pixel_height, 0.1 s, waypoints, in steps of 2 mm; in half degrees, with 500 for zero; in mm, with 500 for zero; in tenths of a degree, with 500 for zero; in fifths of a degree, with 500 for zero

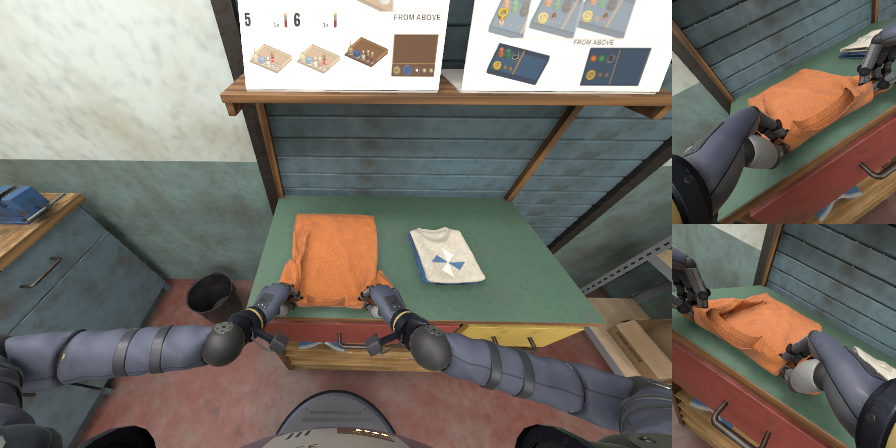R 80 599 254, -32 92 22, -15 -28 95, 0, tips 13 54 119, 24 57 126, 4 59 127, -12 49 122, -28 52 110. L -110 598 256, 33 92 21, -18 28 -94, 0, tips 13 -53 119, 25 -57 126, 3 -59 126, -12 -50 122, -28 -53 109. Base. Head 0 47. Camera 1433, 0 73 68, 100 0 0

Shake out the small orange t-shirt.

R364308412499502496500t504505497i496488495m500492496r500505500l500503500 L295306412500499503500t504495496i496512494m501507497r500495500l500496500 B500500500 E497500
